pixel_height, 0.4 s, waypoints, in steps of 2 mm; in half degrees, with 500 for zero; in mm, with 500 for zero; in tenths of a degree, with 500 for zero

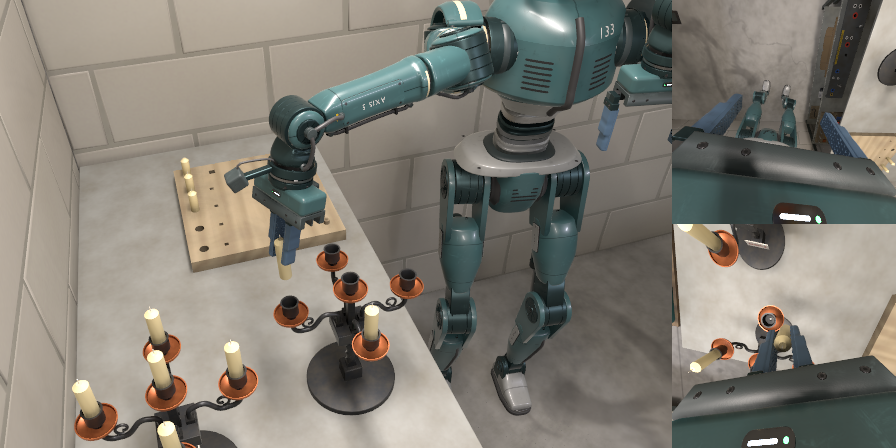R -92 619 697, -16 97 -17, -68 2 73, 19. L 477 523 850, 0 100 0, -99 0 -10, 110. Base. Camera 1780, -1 63 78, 100 2 0

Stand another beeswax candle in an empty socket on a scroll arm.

R288262576500490500481 L638138629 B500500500
